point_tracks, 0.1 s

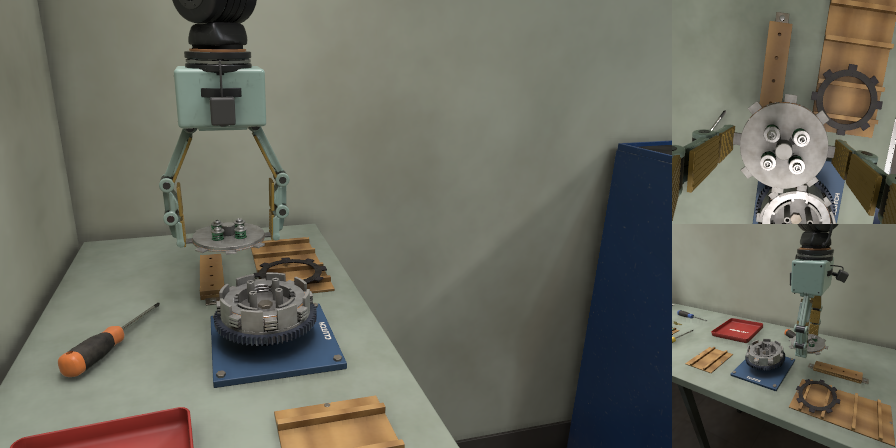R -164 10 816, -1 94 33, 97 -7 23, 127. Base. Camera 395, 0 -95 -32
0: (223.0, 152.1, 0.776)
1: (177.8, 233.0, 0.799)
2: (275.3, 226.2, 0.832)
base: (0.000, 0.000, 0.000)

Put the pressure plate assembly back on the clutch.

0: (231.1, 155.8, 0.746)
1: (188.0, 240.1, 0.769)
2: (282.4, 232.6, 0.800)
